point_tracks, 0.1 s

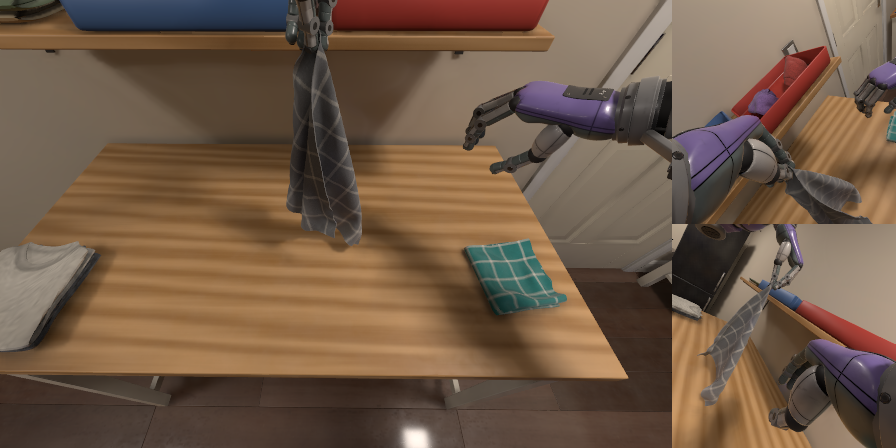R 219 -103 402, -32 35 88, -69 -72 4, 35, tips 15 22 124, 21 72 125, 4 72 125, -12 72 121. L -26 -207 306, 0 62 78, -43 71 -56, 0, tips 15 -45 125, 23 -54 127, 2 -47 125, -13 -47 122. Base. Head 0 52. Camera 1318, 0 -62 -78
0: (574.5, 88.2, 0.296)
1: (498.7, 166.0, 0.401)
2: (471.7, 138.8, 0.403)
3: (0.015, 0.022, 0.124)
4: (0.021, 0.072, 0.125)
5: (0.004, 0.072, 0.125)
6: (-0.012, 0.072, 0.121)
10: (301.4, -143.2, 0.213)
11: (307.1, 39.3, 0.301)
12: (315.6, 33.4, 0.312)
13: (0.015, -0.045, 0.125)
14: (0.023, -0.054, 0.127)
15: (0.002, -0.047, 0.125)
16: (-0.013, -0.047, 0.122)
base: (0.000, 0.000, 0.000)
head: (0.001, 0.899)

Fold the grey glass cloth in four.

0: (569.6, 93.5, 0.301)
1: (492.0, 170.3, 0.402)
2: (468.0, 143.1, 0.405)
3: (0.015, 0.024, 0.124)
4: (0.021, 0.070, 0.125)
6: (-0.012, 0.071, 0.121)
10: (301.4, -143.4, 0.212)
11: (307.1, 39.2, 0.301)
12: (315.6, 33.3, 0.312)
13: (0.018, -0.073, 0.111)
14: (0.019, -0.033, 0.118)
15: (0.004, -0.039, 0.121)
16: (-0.013, -0.048, 0.122)
